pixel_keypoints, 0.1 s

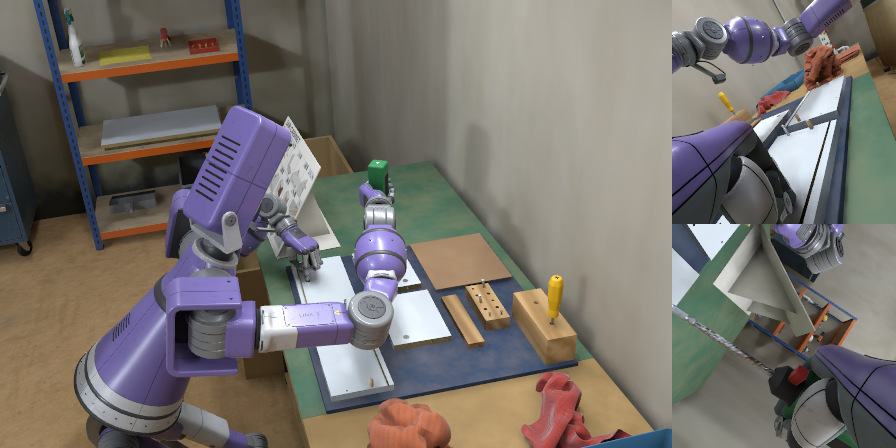R 140 -85 1975, 62 -36 70, -78 -23 58, 0, tips 14 44 120, 21 56 120, 3 48 121, -12 53 120. L -74 144 2043, 23 95 19, -65 1 76, 0, tips 21 -44 81, 18 -45 123, 6 -44 74, -10 -40 66. Base. Camera 1999, -6 -87 -49

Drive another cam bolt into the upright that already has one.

R510468510538443513531442512t502534479i499486495m502493497r500497499 L462519501469582502474583502t500500500i499496501m500500500r500500500 B500500500
